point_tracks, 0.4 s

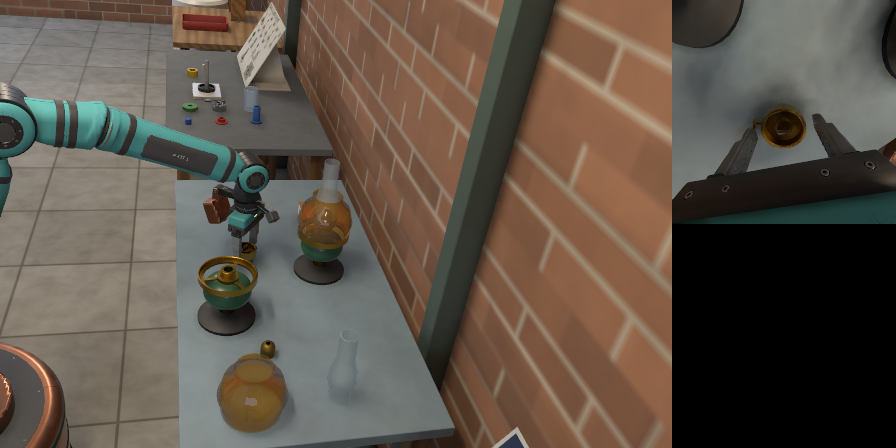R -240 61 1651, -12 84 53, -37 46 -81, 77. Camera 1001, 12 -84 -53
0: (246.3, 207.4, 1.587)
1: (253.1, 237.3, 1.690)
2: (235.0, 255.2, 1.612)

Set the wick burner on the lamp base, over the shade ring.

0: (246.4, 207.4, 1.588)
1: (250.1, 240.5, 1.676)
2: (238.6, 251.9, 1.626)
